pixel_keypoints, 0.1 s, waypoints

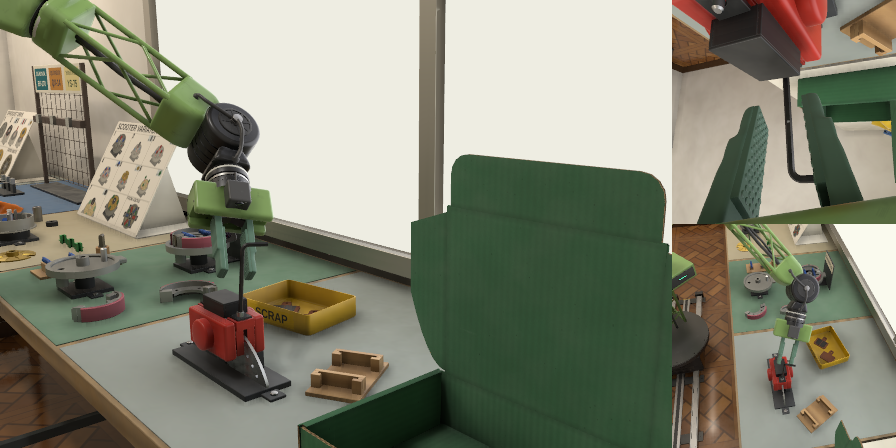R -131 69 918, 17 80 -57, 90 11 42, 27. Base. Camera 395, -2 -98 -21

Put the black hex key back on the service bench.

R388487505384589503418586500 B500500500
